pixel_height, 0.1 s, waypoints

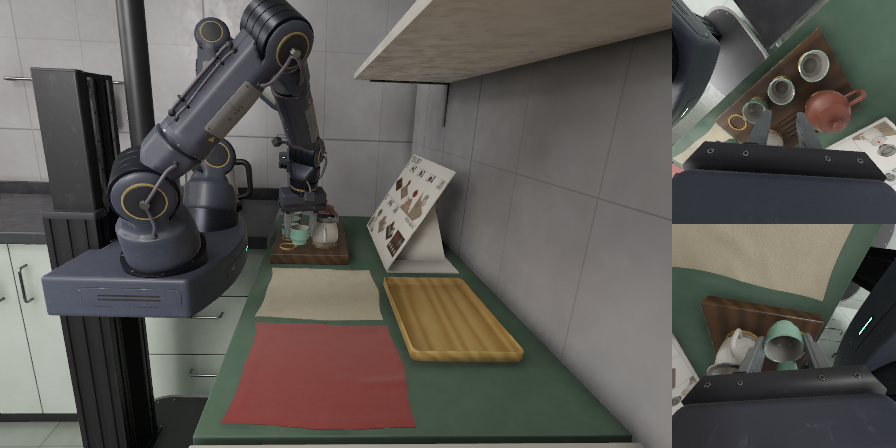R -85 297 958, -9 96 26, -95 0 -32, 52. L -109 228 1144, 0 100 -1, 66 1 75, 36. Base. Camera 386, 1 27 96, 100 -4 0

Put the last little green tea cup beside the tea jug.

R288226090500483500491 L297191157500500499500 B501500500
